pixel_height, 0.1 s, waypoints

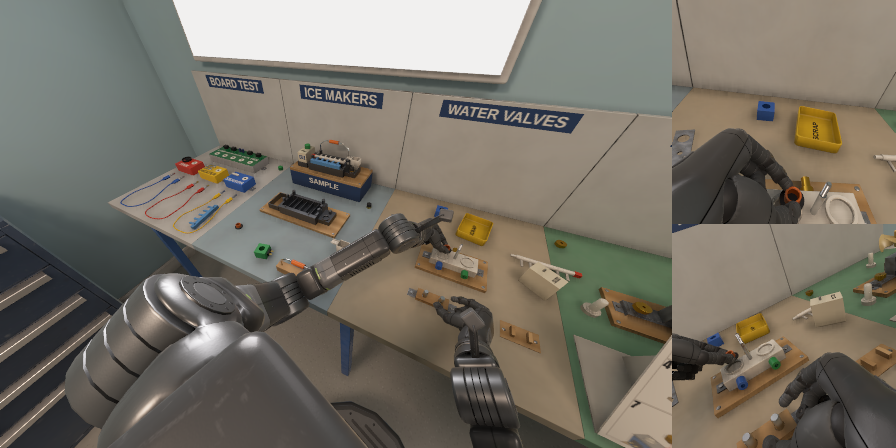R 251 511 258, -25 57 78, 95 0 30, 18, tips 15 23 124, 15 70 125, 6 43 75, -10 40 66, -22 39 60. L 297 501 425, 69 71 -15, -21 -1 -98, 4, tips 14 -33 124, 16 -60 126, 7 -45 63, -10 -43 56, -22 -42 51. Base. Head 42 42. Camera 572, -2 69 72, 100 3 0

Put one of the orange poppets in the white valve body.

R447302060500500499501t500500500i500500500m500500500r500500500l501500499 L443245071500500500496t501487496i502516494m500501501r500500500l500500500 B500500500 E499500
